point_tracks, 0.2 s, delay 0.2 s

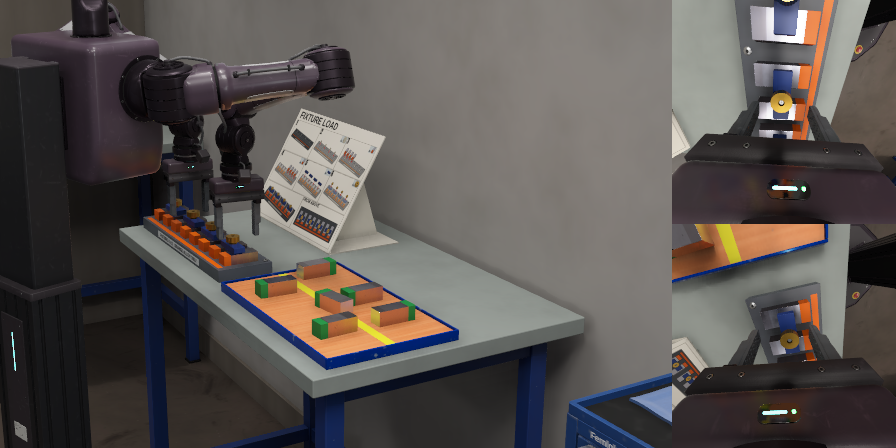R -215 16 2324, 0 96 28, -93 11 -36, 70. L -350 -37 2541, 0 96 28, -89 13 -44, 70. Base. Camera 744, 0 -96 -28
0: (235.4, 177.0, 2.290)
1: (256.5, 228.1, 2.340)
2: (217.0, 232.6, 2.308)
10: (186.6, 158.3, 2.508)
11: (170.4, 209.6, 2.521)
12: (206.2, 205.0, 2.561)
base: (0.000, 0.000, 0.000)

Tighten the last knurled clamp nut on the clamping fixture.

0: (254.6, 155.3, 2.231)
1: (275.8, 208.2, 2.281)
2: (235.5, 212.6, 2.248)
10: (162.7, 137.6, 2.558)
11: (147.0, 188.1, 2.571)
12: (182.4, 183.9, 2.611)
